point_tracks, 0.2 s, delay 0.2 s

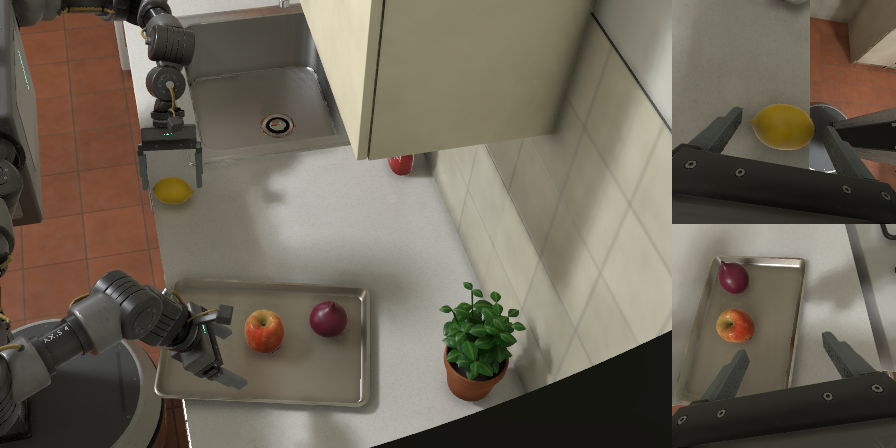R -177 225 1587, 50 41 76, 32 73 -61, 93. L -345 -87 1979, 3 97 23, -99 5 -10, 101. Camera 1510, 5 -65 -76
0: (185.9, 333.2, 1.496)
1: (221.9, 329.4, 1.622)
2: (238.6, 384.1, 1.553)
10: (167.5, 125.1, 1.951)
11: (142.2, 183.2, 1.973)
12: (200.3, 180.5, 1.985)

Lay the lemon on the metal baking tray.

0: (185.8, 333.3, 1.496)
1: (221.7, 329.5, 1.621)
2: (238.5, 384.2, 1.553)
10: (167.7, 134.1, 1.962)
11: (142.6, 191.8, 1.983)
12: (200.4, 189.0, 1.995)
